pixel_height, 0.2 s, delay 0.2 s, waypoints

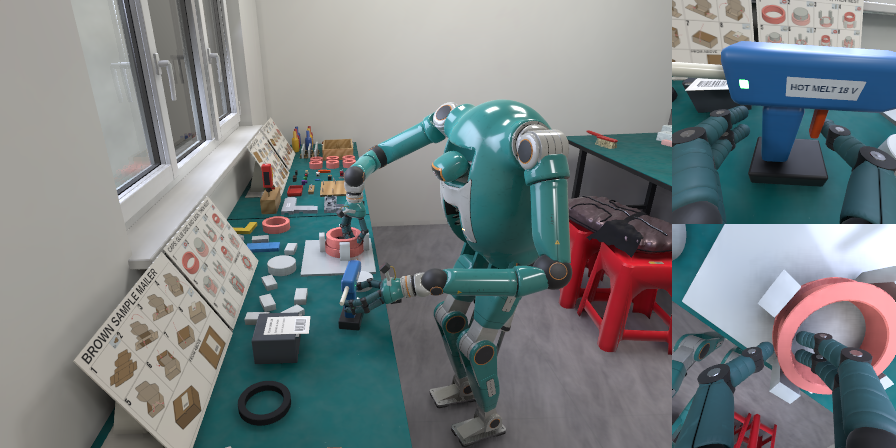R 41 685 1491, -2 100 1, -71 -2 70, 24, tips 0 -20 146, 12 21 146, -12 20 147. L 17 676 1079, -95 27 18, 18 0 98, 77, tips 0 47 145, 12 -47 146, -12 -47 147. Base. Camera 761, -2 39 92, 100 4 0

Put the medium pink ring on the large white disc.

R354237077500500500511t500494500i500504500m500506500 L351296086500500500497t500498500i500500500m500500500
